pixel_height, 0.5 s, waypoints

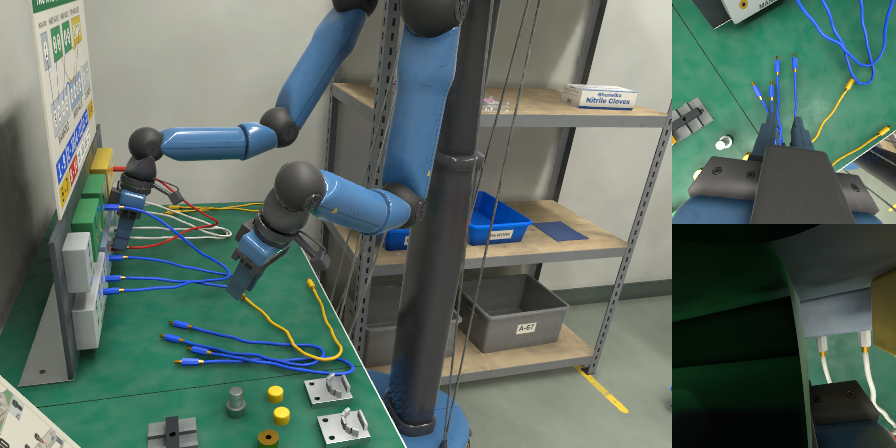R -432 543 1090, -25 95 -21, -28 14 95, 12. L -125 468 809, -41 89 20, 44 0 90, 24. Base. Camera 613, 3 39 92, 100 -7 0

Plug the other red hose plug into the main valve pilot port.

R114242072500500500489 L240285145 B500500500
